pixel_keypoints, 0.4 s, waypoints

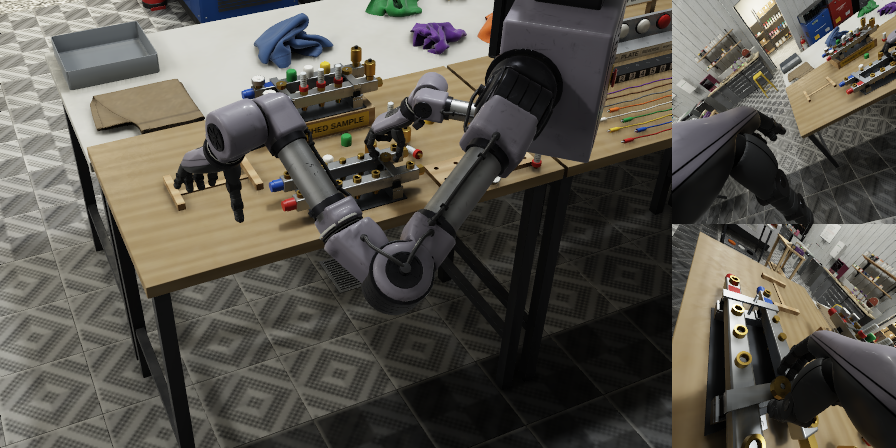R 127 -175 2253, 2 79 62, -96 -16 23, 37, tips 15 21 124, 23 73 126, 5 72 125, -11 40 66, -27 38 59. L -193 -44 1490, 1 79 62, 56 51 -66, 96, tips 15 12 123, 26 -105 124, 5 -106 125, -16 -106 122, -40 -102 103. Base. Camera 1335, -1 -79 -61

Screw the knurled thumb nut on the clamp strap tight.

R550336500556392507541400492t500504500i499495500m500498500r500500499l500500499 L379370500403485500370436500t500500500 B500500500
